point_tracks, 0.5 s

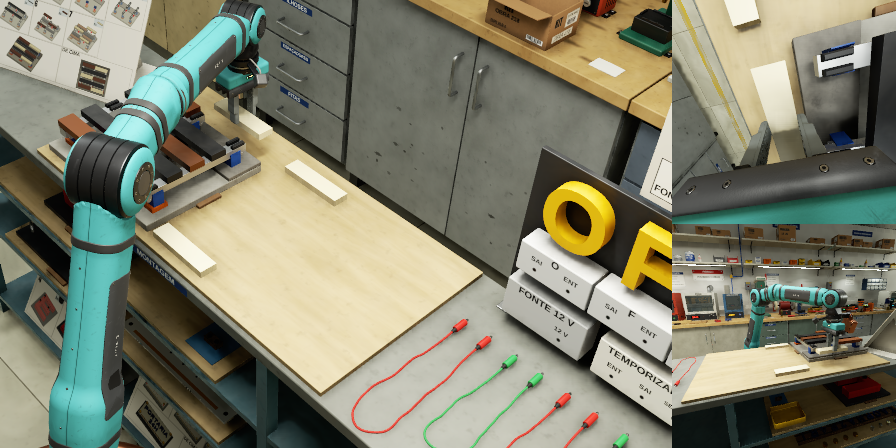R -203 -241 2020, -5 75 66, -72 43 -55, 37. Camera 2119, 5 -75 -66
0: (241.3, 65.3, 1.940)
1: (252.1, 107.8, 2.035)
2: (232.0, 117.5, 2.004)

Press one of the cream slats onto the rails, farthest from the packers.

0: (215.7, 58.2, 1.876)
1: (221.2, 105.7, 1.961)
2: (213.8, 109.1, 1.950)
